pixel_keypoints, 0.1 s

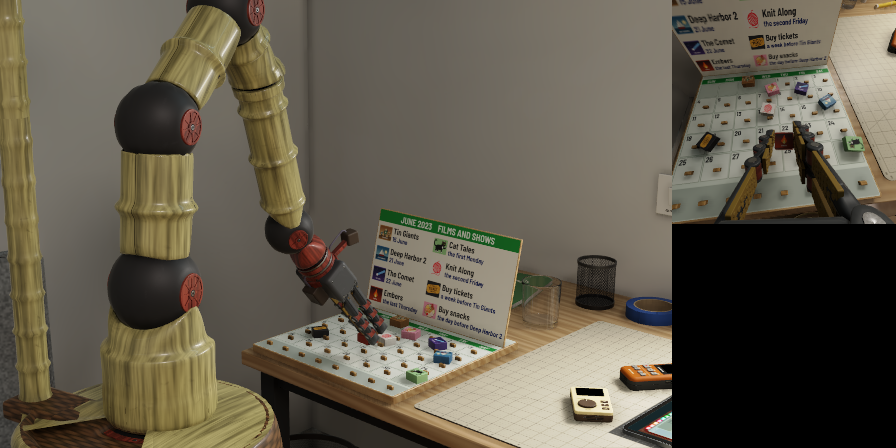R 56 186 2037, 48 64 60, 66 19 -73, 29. Base. Camera 785, -1 -97 -26

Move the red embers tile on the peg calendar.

R500609485521664485537672489 B500500500
